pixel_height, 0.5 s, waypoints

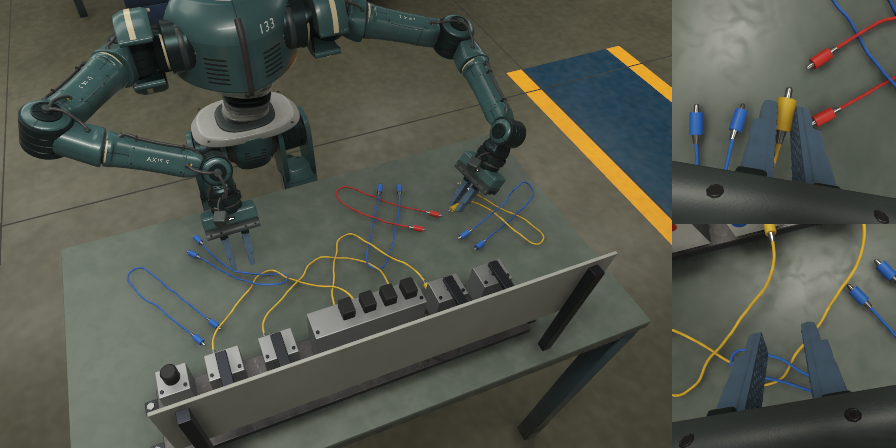R -203 911 629, 18 87 -46, -93 0 -36, 28. L 295 962 832, -42 87 -25, -51 0 86, 13. Base. Camera 1056, 0 78 62, 100 0 0

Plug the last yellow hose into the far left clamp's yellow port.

R241260145501501501500 L458226088499415499487 B501500500
